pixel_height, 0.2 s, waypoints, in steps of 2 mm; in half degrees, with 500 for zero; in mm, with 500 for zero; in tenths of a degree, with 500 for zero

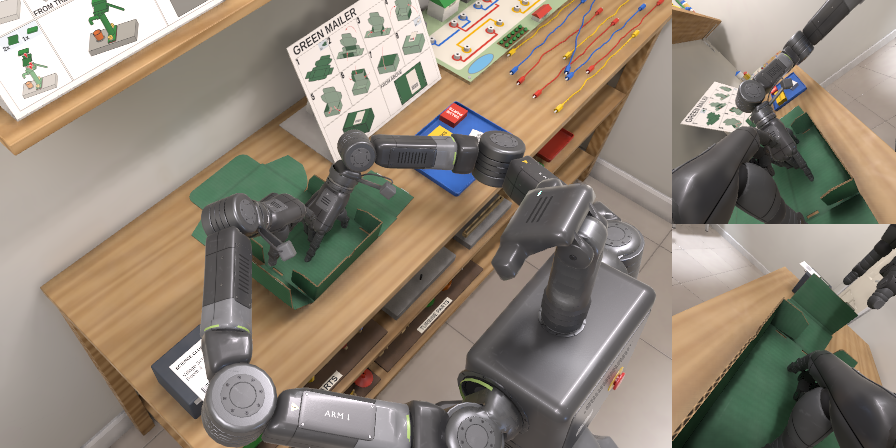R 1 1186 826, -1 100 1, -66 1 -75, 73, tips 15 -13 122, 15 107 123, 6 43 74, -9 40 66, -21 39 60. L -63 1038 727, 8 99 9, -62 12 -77, 72, tips 15 12 123, 15 -106 123, 6 -44 74, -10 -40 66, -21 -39 60. Base. Camera 2018, 1 81 59, 100 -2 0

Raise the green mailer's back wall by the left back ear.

R327245406498500500486t503506502i501502499m500500500r500500500l500500499 L281231489499500501487t500491502i500515502m500500500r500500500l500500500 B500500500
